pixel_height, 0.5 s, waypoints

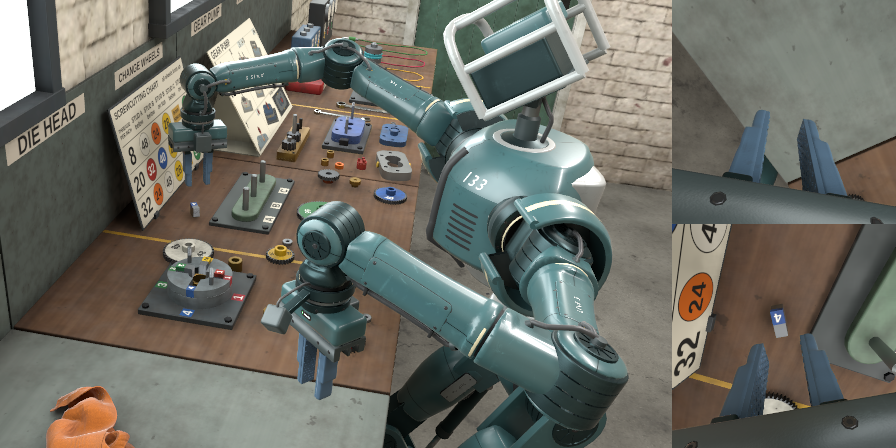R -229 671 1428, 0 100 -1, 91 0 42, 28. L 30 609 734, -1 100 -1, -62 1 79, 25. Base. Camera 760, 4 47 88, 100 -9 0

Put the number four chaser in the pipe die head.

R194202030500504500500 L314379151 B500500500
